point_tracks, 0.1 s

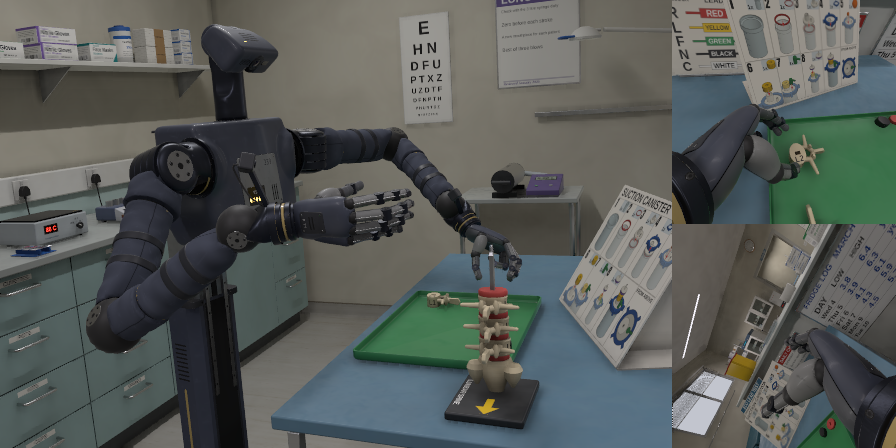R 67 -49 1062, 81 -32 49, 56 19 -80, 96, tips 15 -12 123, 21 106 124, 4 106 125, -13 107 122, -28 104 102. L 367 117 1600, -9 89 -45, -97 3 25, 54, tips 15 -12 124, 24 -81 126, 6 -81 125, -10 -40 66, -21 -39 60. Camera 492, -7 -98 -17
0: (314.3, 215.7, 1.003)
1: (356.6, 185.4, 1.109)
2: (402.8, 197.1, 1.015)
3: (0.015, -0.012, 0.123)
4: (0.021, 0.106, 0.124)
5: (0.004, 0.106, 0.125)
6: (-0.013, 0.107, 0.122)
7: (-0.028, 0.104, 0.102)
10: (492.6, 227.2, 1.654)
11: (477.0, 273.6, 1.609)
12: (509.9, 273.3, 1.591)
13: (0.015, -0.012, 0.124)
14: (0.024, -0.081, 0.126)
15: (0.006, -0.081, 0.125)
16: (-0.010, -0.040, 0.066)
17: (-0.021, -0.039, 0.060)

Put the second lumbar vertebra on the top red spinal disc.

0: (314.5, 215.4, 1.004)
1: (356.7, 185.1, 1.109)
2: (403.0, 196.8, 1.016)
10: (492.0, 230.5, 1.649)
11: (477.1, 277.2, 1.603)
12: (510.2, 276.7, 1.587)
13: (0.015, -0.013, 0.124)
14: (0.024, -0.081, 0.125)
